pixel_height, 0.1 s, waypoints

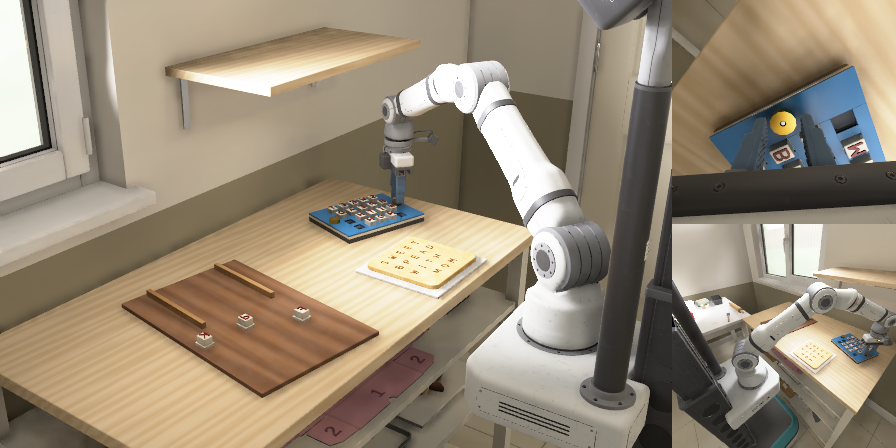R 154 787 1988, 1 100 -1, 23 -1 -97, 33. Base. Camera 834, 0 40 92, 100 0 0

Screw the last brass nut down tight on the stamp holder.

R396194048499415500500
